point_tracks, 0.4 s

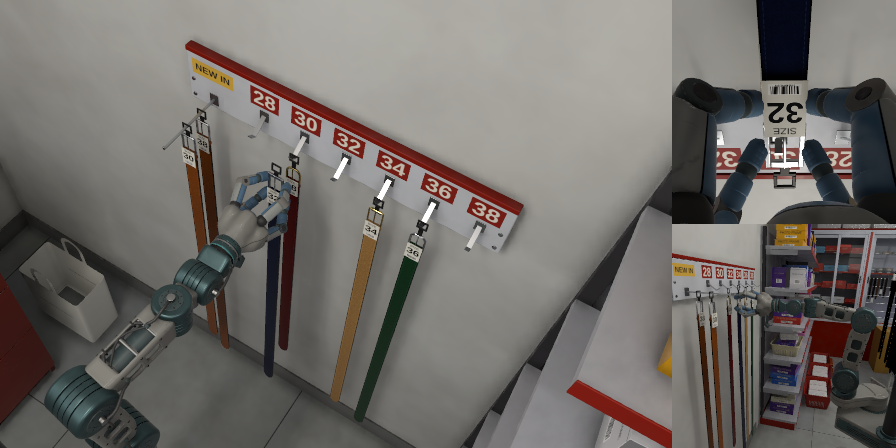R -128 -68 1462, 51 -68 53, -54 -73 -42, 49, tips 0 -32 156, 33 0 157, 0 36 157, -34 0 157. Base. Camera 2443, 9 -57 -82
0: (240.3, 230.0, 1.399)
1: (283.0, 202.7, 1.477)
2: (263.9, 178.0, 1.448)
3: (0.000, -0.032, 0.156)
4: (0.033, 0.000, 0.157)
5: (0.000, 0.036, 0.157)
6: (-0.034, 0.000, 0.157)
base: (0.000, 0.000, 0.000)

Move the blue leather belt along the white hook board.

0: (279.8, 246.7, 1.385)
1: (318.9, 215.7, 1.459)
2: (304.2, 196.3, 1.437)
3: (0.000, -0.011, 0.147)
4: (0.000, 0.000, 0.140)
5: (0.000, 0.002, 0.141)
6: (-0.002, 0.000, 0.141)
